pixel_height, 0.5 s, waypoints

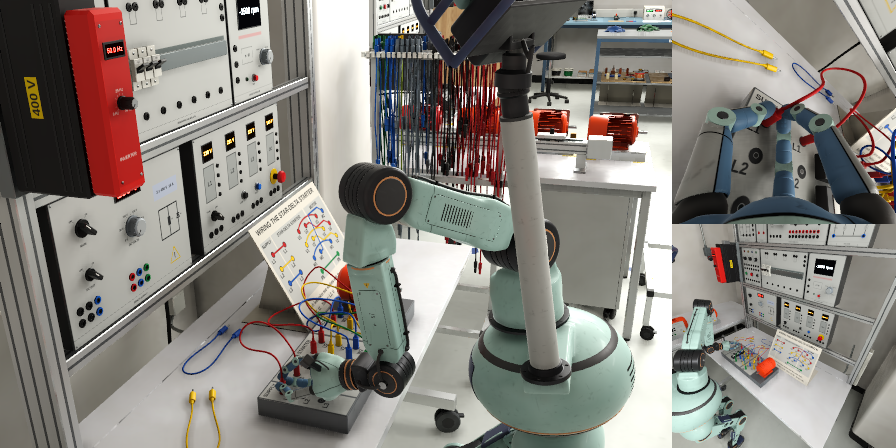R -130 807 1207, -85 32 42, 38 -19 91, 4, tips 0 -20 145, 5 0 147, -4 2 147. Base. Camera 881, -1 36 93, 100 3 0

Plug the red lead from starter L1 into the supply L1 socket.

R285379073500500499516t500482498i502504499m496503500 B500500500
